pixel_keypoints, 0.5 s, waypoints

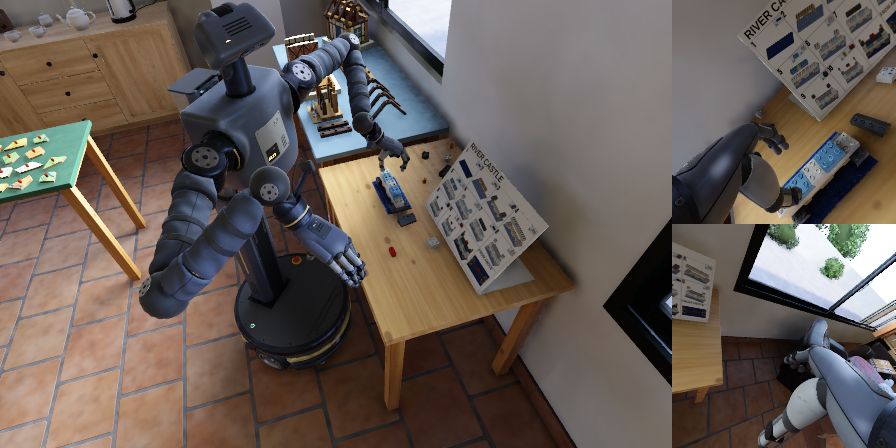R -2 83 819, 9 68 73, 90 27 -36, 96, tips 15 -12 123, 21 106 124, 4 106 125, -13 107 122, -28 104 102. L 213 -210 1477, 9 69 72, -100 7 5, 56, tips 14 -11 124, 23 -82 125, 6 -82 125, -10 -41 61, -22 -40 56. Base. Camera 1075, -8 -68 -73

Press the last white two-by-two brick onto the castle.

R494501500475546500525572500 L579417429565450446587463421t500501500i500499500m500499500r500500504l500500502 B500500500
